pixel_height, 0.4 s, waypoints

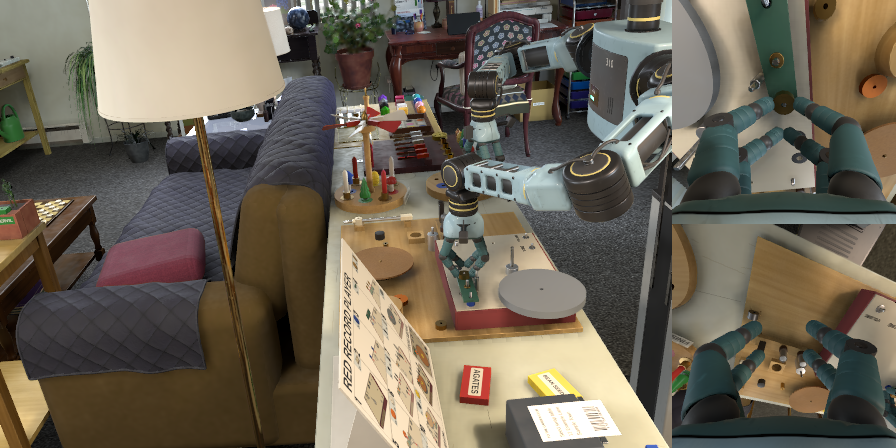R 329 589 1550, 0 100 0, 33 0 -94, 45, tips 18 -30 131, 19 31 131, -19 30 131, -19 -31 131. L 214 678 1197, 0 100 0, -98 0 19, 17, tips 19 16 130, 19 -17 130, -19 -7 127, -19 6 127. Base. Camera 772, -4 42 91, 100 10 0

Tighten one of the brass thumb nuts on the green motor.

R482168182500500500499t500500500i500500500m500500500r500500500 L463266094500506499503t500502500i500498500m500498500r500502500 B500500500
